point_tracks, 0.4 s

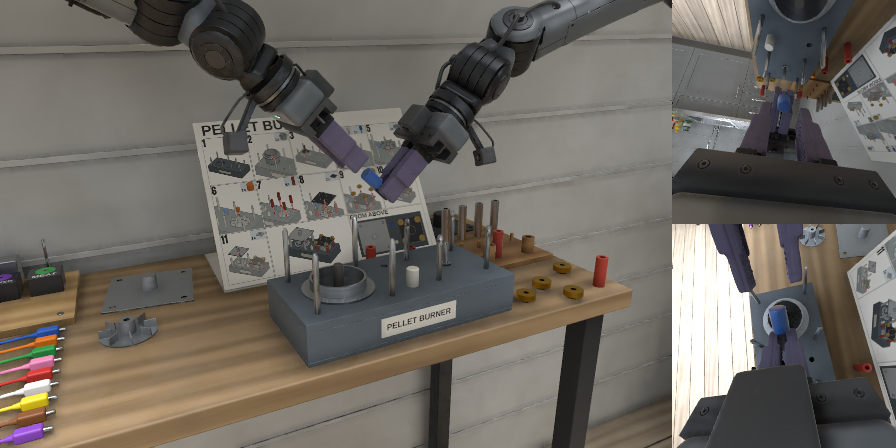R 71 -49 721, -63 78 -4, -40 -27 88, 9. L 17 -89 684, 66 57 48, -40 -27 87, 32. Base. Camera 373, -3 -95 -31
0: (439.6, 121.7, 0.726)
1: (391.4, 190.3, 0.708)
2: (381.4, 185.9, 0.733)
10: (282.9, 92.9, 0.626)
11: (339.7, 152.8, 0.706)
12: (356.3, 159.0, 0.661)
base: (0.000, 0.000, 0.000)

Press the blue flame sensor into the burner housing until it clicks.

0: (439.8, 121.6, 0.726)
1: (390.1, 189.6, 0.712)
2: (383.1, 186.6, 0.729)
10: (300.5, 109.9, 0.640)
11: (354.1, 166.7, 0.721)
12: (371.4, 173.7, 0.676)
